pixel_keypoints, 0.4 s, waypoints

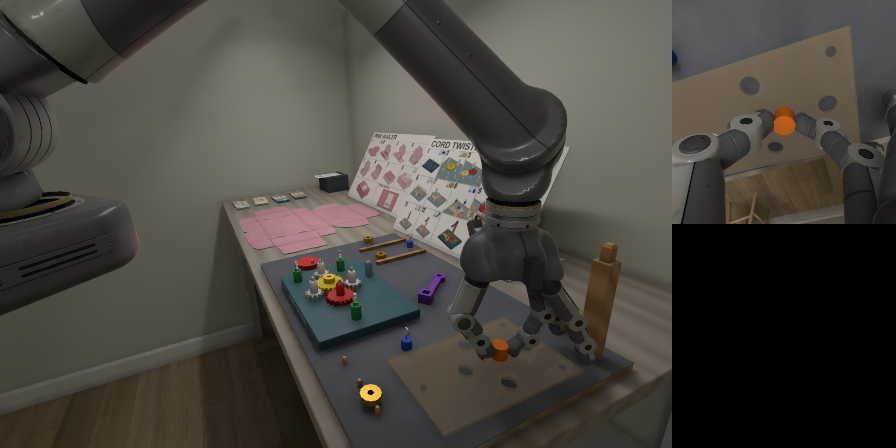R 226 164 473, 8 94 32, 100 -8 -1, 16, tips 0 -21 175, 30 100 174, 0 19 178, -30 98 175. Base. Camera 374, -8 -95 -32

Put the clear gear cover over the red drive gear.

R661486477647614476662611479t500514495i500495502m500479491r500499501 B500500500
